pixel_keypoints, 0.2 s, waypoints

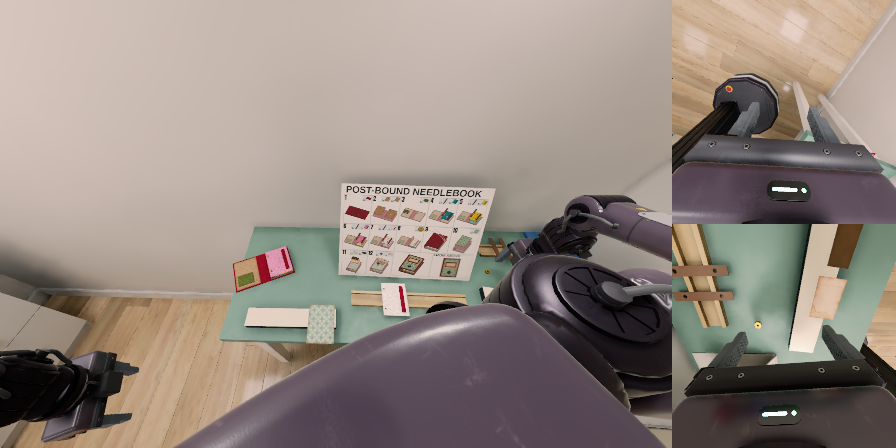R 511 155 656, 0 62 78, 6 78 -62, 108. L -423 342 451, 0 62 79, -34 -74 58, 70. Base. Head -29 52. Camera 1485, 0 -62 -78

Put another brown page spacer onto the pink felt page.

R699519560662527549683581554 L236747501 B500500500 E501500
